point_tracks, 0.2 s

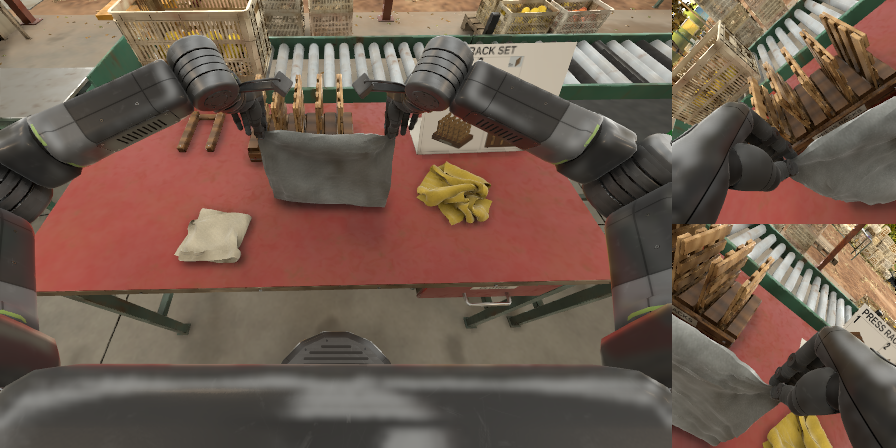R 124 -208 579, 0 46 89, -2 -89 46, 0, tips 15 42 125, 22 51 126, 4 48 126, -13 47 122, -28 49 110. L -169 -208 577, 0 46 89, 2 89 -46, 0, tips 16 -41 125, 21 -53 126, 5 -48 126, -13 -47 122, -28 -49 109. Base. Head 0 57. Camera 1415, 0 -53 -85
0: (402.7, 79.6, 0.473)
1: (390.7, 133.9, 0.575)
2: (389.7, 127.5, 0.584)
3: (0.015, 0.042, 0.125)
4: (0.022, 0.051, 0.126)
5: (0.004, 0.048, 0.126)
6: (-0.013, 0.047, 0.122)
7: (-0.028, 0.049, 0.110)
10: (242.9, 79.0, 0.471)
11: (259.2, 133.5, 0.573)
12: (260.3, 127.1, 0.582)
13: (0.016, -0.041, 0.125)
14: (0.021, -0.053, 0.126)
15: (0.005, -0.048, 0.126)
16: (-0.013, -0.047, 0.122)
17: (-0.028, -0.049, 0.109)
base: (0.000, 0.000, 0.000)
head: (0.001, 1.002)

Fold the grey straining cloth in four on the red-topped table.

0: (406.0, 57.4, 0.446)
1: (392.7, 117.5, 0.550)
2: (391.6, 110.9, 0.558)
3: (0.022, 0.086, 0.097)
4: (0.018, 0.023, 0.111)
5: (0.005, 0.034, 0.118)
6: (-0.013, 0.048, 0.122)
10: (237.0, 57.7, 0.443)
11: (255.5, 118.1, 0.546)
12: (256.6, 111.4, 0.555)
13: (0.022, -0.086, 0.096)
14: (0.019, -0.026, 0.112)
15: (0.005, -0.034, 0.117)
head: (0.004, 1.001)
